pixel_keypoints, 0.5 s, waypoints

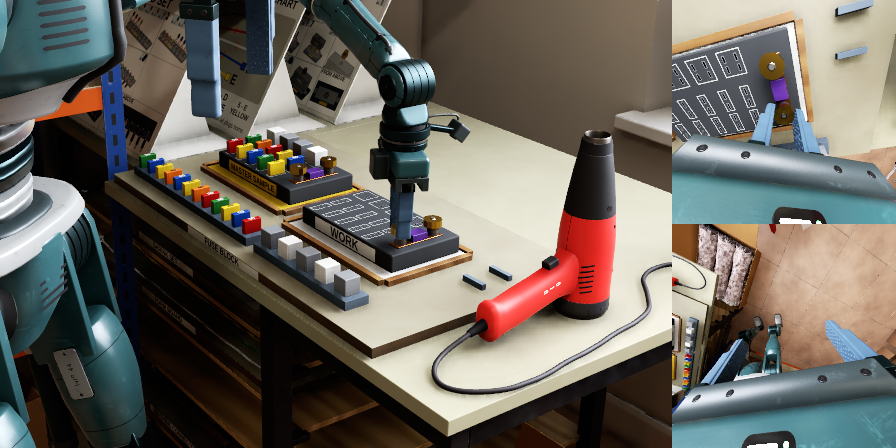R -79 -113 871, -1 92 40, -26 38 -89, 110. L 91 2 1589, -2 92 40, 17 40 -90, 26. Base. Camera 1491, 1 -92 -40

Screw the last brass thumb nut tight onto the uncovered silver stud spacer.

R394097500 L568381500558503509569497490 B500500500
